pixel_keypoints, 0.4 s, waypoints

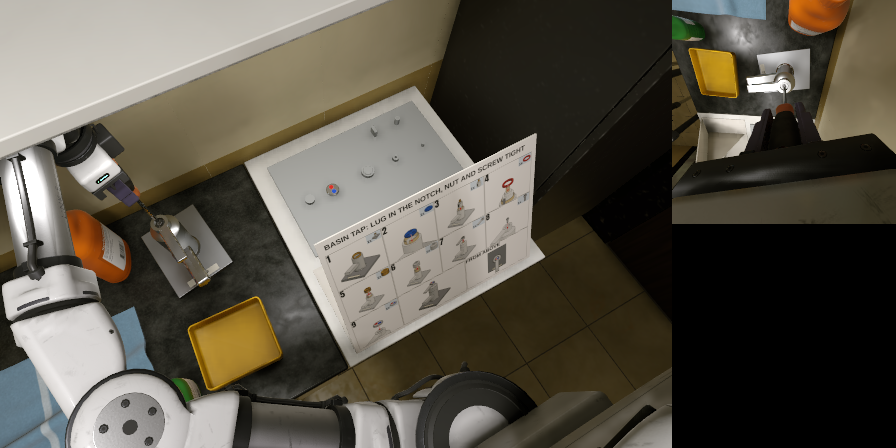R -329 -53 653, 5 38 92, -70 -64 31, 31. Base. Camera 871, -1 -38 -92

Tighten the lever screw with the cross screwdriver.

R241388510296463510281438506 B500500500
